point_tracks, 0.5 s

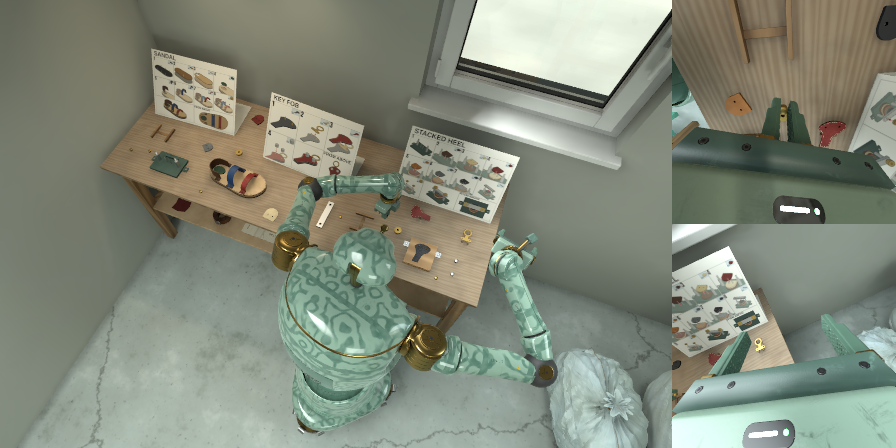R 582 58 1401, 50 -29 81, 80 52 -30, 99. L 196 -39 1725, 0 49 87, 62 -68 38, 11. Base. Camera 1589, -1 -48 -88
0: (510.3, 254.3, 1.303)
1: (499.8, 231.3, 1.419)
2: (534.1, 251.1, 1.383)
10: (387.8, 196.5, 1.621)
11: (387.0, 210.4, 1.731)
12: (382.4, 215.7, 1.719)
base: (0.000, 0.000, 0.000)

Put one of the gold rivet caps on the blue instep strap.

0: (510.3, 254.4, 1.303)
1: (499.8, 231.4, 1.419)
2: (534.1, 251.2, 1.383)
10: (387.8, 196.5, 1.620)
11: (386.2, 211.4, 1.729)
12: (383.2, 214.9, 1.721)
base: (-0.077, 0.090, 0.158)
